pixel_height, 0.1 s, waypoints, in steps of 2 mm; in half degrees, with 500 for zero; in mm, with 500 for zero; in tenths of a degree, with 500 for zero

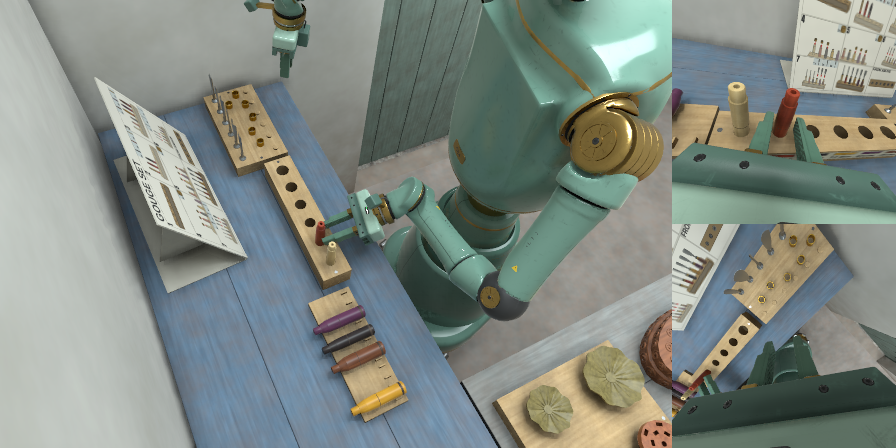R -65 797 912, -6 100 0, 14 1 99, 26. L 38 969 574, -89 40 -22, -24 0 97, 29. Base. Camera 1814, 5 85 52, 100 -6 0

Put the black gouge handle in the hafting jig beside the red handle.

R285066508500500500500 L334221452500500501499 B500500500
